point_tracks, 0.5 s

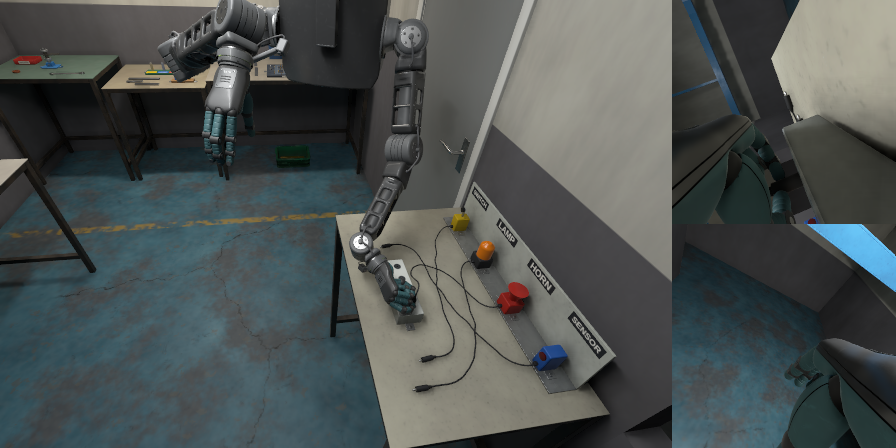R -191 -157 668, -4 75 66, -20 64 -74, 96, tips 15 -12 123, 21 106 124, 4 106 125, -13 107 122. L 227 220 951, 92 40 5, 23 -61 76, 4, tips 15 -34 105, 18 -61 108, 6 -45 63, -10 -43 55. Base. Camera 1693, 4 -75 -66
0: (228.8, 81.1, 0.589)
1: (250.2, 130.8, 0.711)
2: (225.7, 157.9, 0.625)
3: (0.015, -0.012, 0.123)
4: (0.021, 0.106, 0.124)
5: (0.004, 0.106, 0.125)
6: (-0.013, 0.107, 0.122)
10: (376.9, 284.4, 0.945)
11: (415.9, 297.7, 0.960)
12: (415.5, 304.4, 0.942)
13: (0.015, -0.034, 0.105)
14: (0.018, -0.061, 0.108)
15: (0.006, -0.045, 0.063)
16: (-0.010, -0.043, 0.055)
base: (0.000, 0.000, 0.000)

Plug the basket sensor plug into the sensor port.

0: (228.9, 81.0, 0.589)
1: (250.2, 130.7, 0.711)
2: (225.7, 157.8, 0.625)
10: (366.1, 264.6, 0.907)
11: (402.8, 280.9, 0.940)
12: (402.4, 289.8, 0.914)
13: (0.017, -0.027, 0.106)
14: (0.017, -0.067, 0.108)
15: (0.007, -0.044, 0.073)
16: (-0.010, -0.041, 0.065)
